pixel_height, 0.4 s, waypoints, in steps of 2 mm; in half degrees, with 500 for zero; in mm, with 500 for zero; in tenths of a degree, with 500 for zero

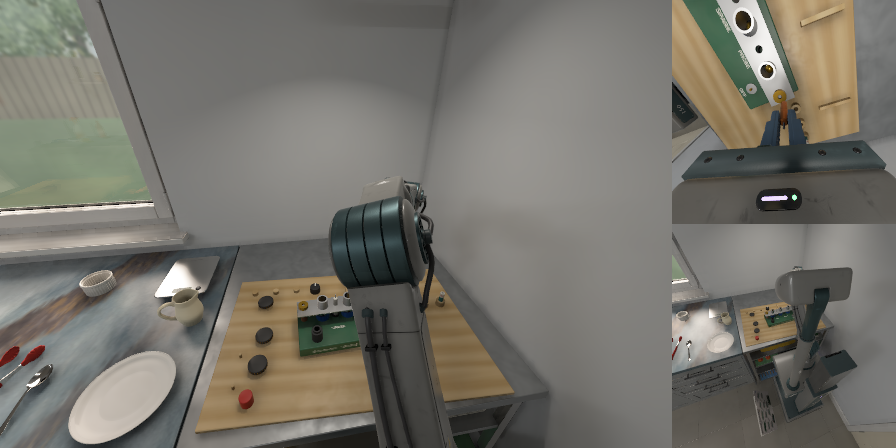R 169 456 567, 1 100 1, 13 -1 99, 11. Base. Camera 1540, 0 48 88, 100 0 0

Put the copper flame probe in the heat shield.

R364272542499501501489 B500500500
